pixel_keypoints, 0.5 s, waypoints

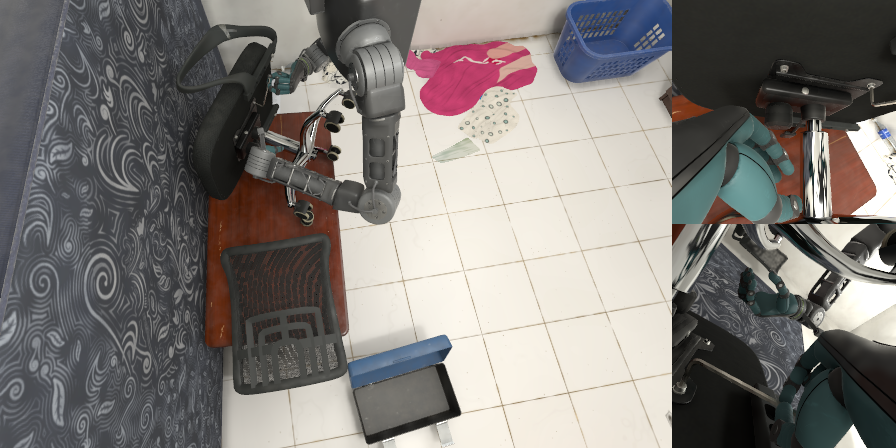R -233 -467 1300, -95 14 -28, 26 84 -48, 0, tips 18 38 106, 20 51 108, 7 45 63, -10 43 56. L -200 -249 1302, 52 -33 78, 83 -3 -56, 22, tips 15 -28 124, 21 -66 126, 4 -66 125, -12 -66 122. Base. Camera 1839, 1 -34 -94

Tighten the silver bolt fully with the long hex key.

R465288510430285506431290504t503518487i503485488m500500501r500500500 L415398500443386502436389498t500500500i500500500m500500499r500501500 B500500500
